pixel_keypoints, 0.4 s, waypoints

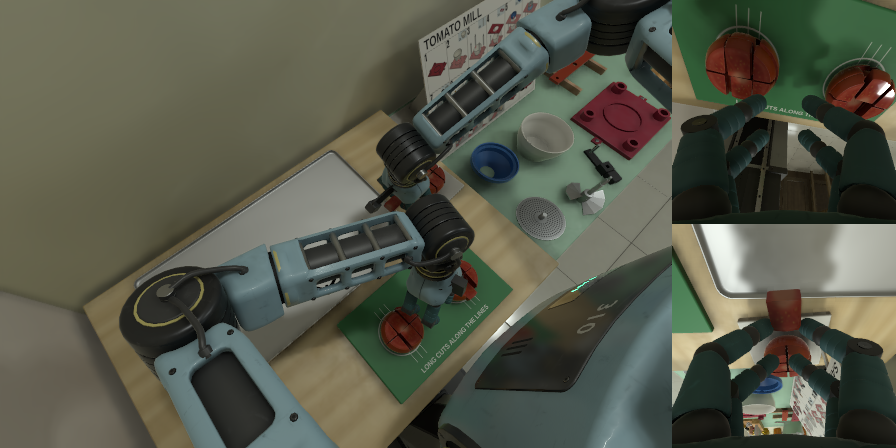R 146 -65 715, 19 18 96, -66 -70 26, 20, tips 19 -16 131, 19 20 132, -19 12 130, -19 -12 130. L 169 138 595, 19 60 78, 61 -69 38, 30, tips 18 23 131, 19 -23 131, -19 -22 131, -19 22 131. Base. Camera 1554, 2 -43 -90

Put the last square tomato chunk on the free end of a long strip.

R624474439619529429619510431t500504499i500494499m500500500r500500500 L545557506550581521533616520t500500500i500500500m500500500r500500500 B500500500
